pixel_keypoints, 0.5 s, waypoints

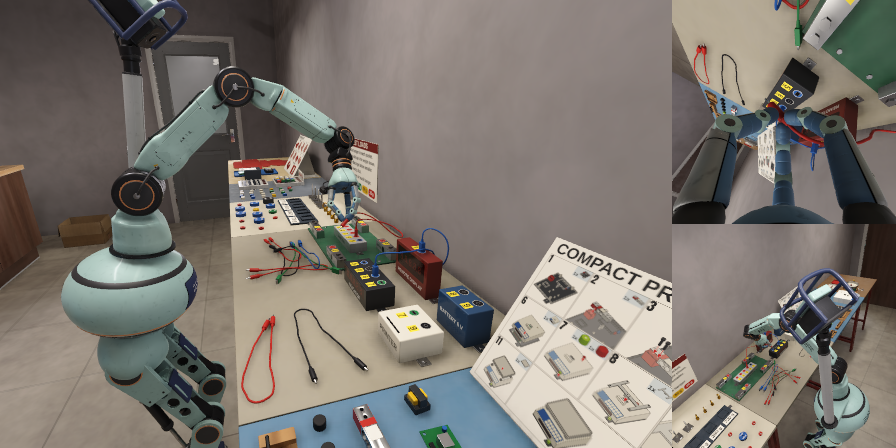R 33 -21 1040, 9 96 -26, 96 -1 29, 8, tips 0 -16 146, 9 4 144, -9 4 145. Base. Camera 499, -1 -94 -33

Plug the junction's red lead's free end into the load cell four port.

R512425535519477538524475530t500500500i494499497m506499497
